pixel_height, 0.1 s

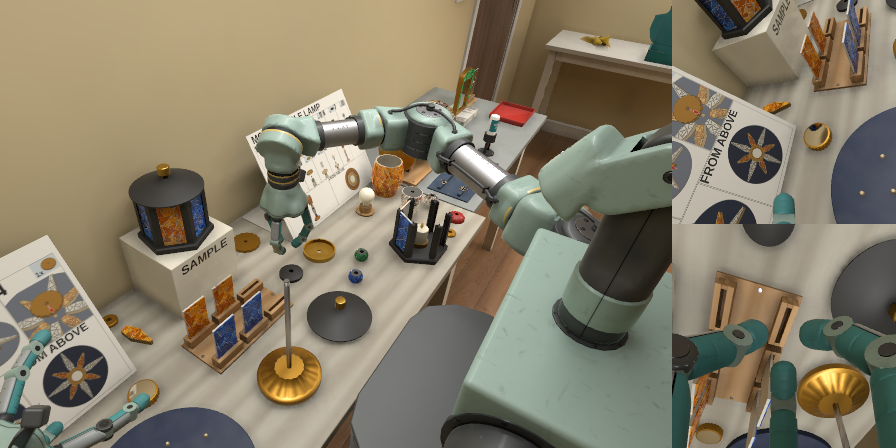R -80 609 732, 0 100 -1, 69 -1 -73, 24, tips 0 -20 146, 17 10 146, -17 10 146. L -304 529 325, 13 30 94, 99 2 -14, 142, tips 0 82 147, 71 -41 147, -71 -41 147. Base. Camera 767, 3 60 80, 100 -4 0

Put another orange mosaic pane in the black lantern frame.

R252253154500477500500i500500500m500500500 L077392238500500500500 B500500500
